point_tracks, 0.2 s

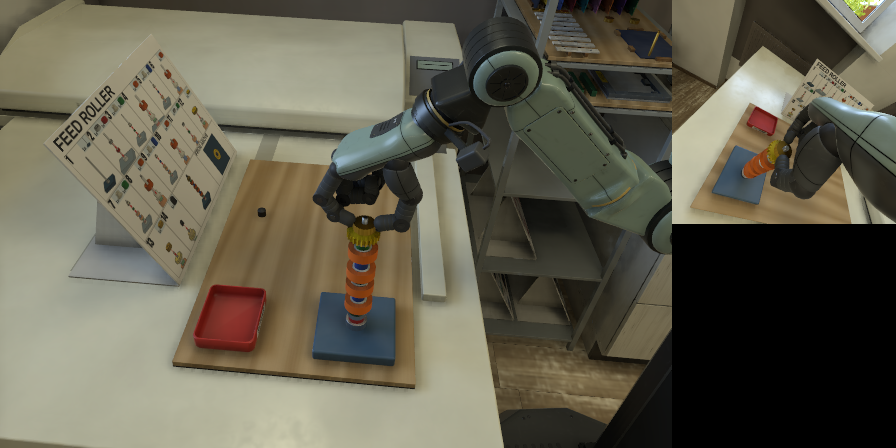R 37 3 698, -3 78 63, -97 -18 18, 11, tips 22 34 128, 24 77 131, 8 52 78, -13 49 71. Base. Camera 663, 3 -77 -64
0: (369.7, 145.4, 0.622)
1: (374.9, 227.8, 0.695)
2: (351.6, 223.4, 0.701)
3: (0.022, 0.034, 0.128)
4: (0.024, 0.077, 0.131)
5: (0.008, 0.052, 0.078)
6: (-0.013, 0.049, 0.071)
base: (0.000, 0.000, 0.000)

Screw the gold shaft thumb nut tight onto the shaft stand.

0: (369.8, 146.9, 0.620)
1: (369.3, 229.7, 0.692)
2: (356.4, 223.6, 0.701)
3: (0.023, 0.039, 0.126)
4: (0.025, 0.069, 0.127)
5: (0.008, 0.054, 0.076)
6: (-0.013, 0.050, 0.068)
